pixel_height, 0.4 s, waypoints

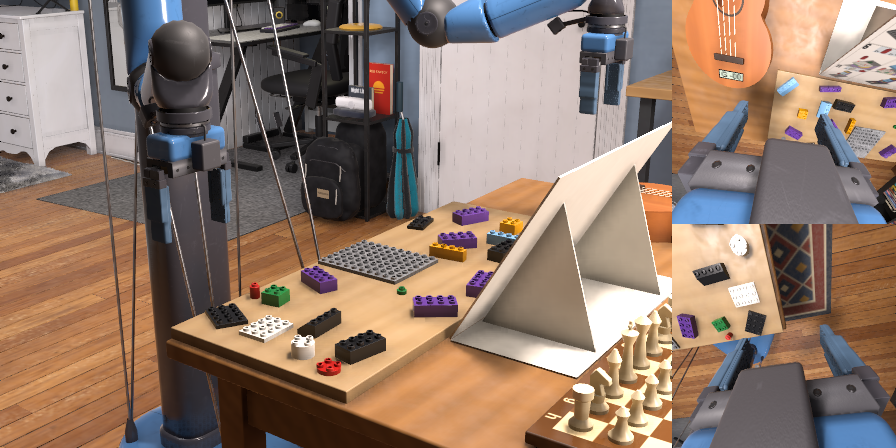R -195 366 1138, 0 100 0, -62 0 -78, 94. L 464 302 1602, 0 100 0, -62 0 -78, 94. Base. Camera 561, 0 31 95, 100 1 0

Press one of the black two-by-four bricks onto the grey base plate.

R192227187500500500500 L599106251 B500500500
